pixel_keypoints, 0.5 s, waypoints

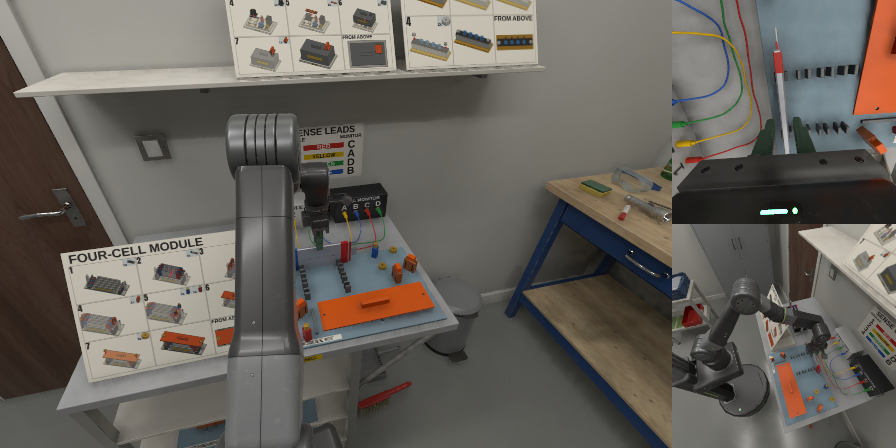R -54 57 958, 0 81 58, 23 57 -79, 26. Base. Camera 711, 0 -81 -58

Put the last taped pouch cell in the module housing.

R480485511 B500500500
